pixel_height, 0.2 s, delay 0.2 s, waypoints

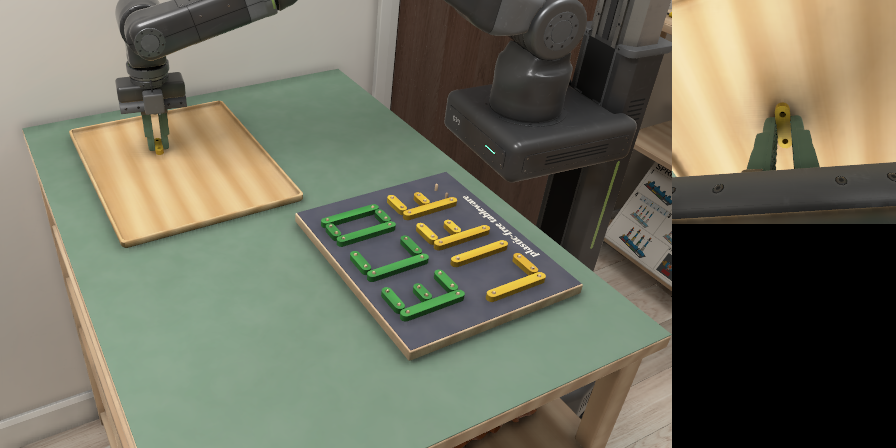R -298 633 1100, 0 100 0, 95 0 31, 13. Base. Camera 654, 2 59 81, 100 -3 0

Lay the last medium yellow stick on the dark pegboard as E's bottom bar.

R156132040500500500487 B500500500
